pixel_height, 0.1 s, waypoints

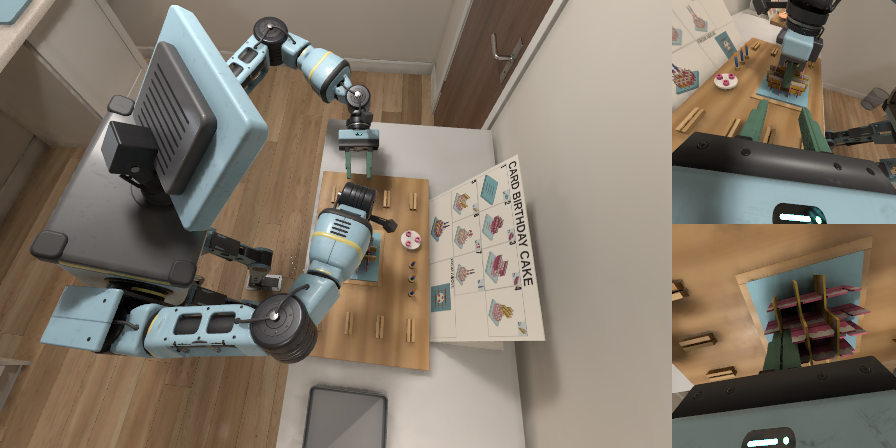R 33 828 336, 1 100 -1, -12 -1 -99, 1. L 43 758 496, -1 38 -93, -100 1 1, 44. Base. Camera 898, -2 91 41, 100 3 0

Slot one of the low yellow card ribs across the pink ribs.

R355236067500500500499 L358174140 B500500500
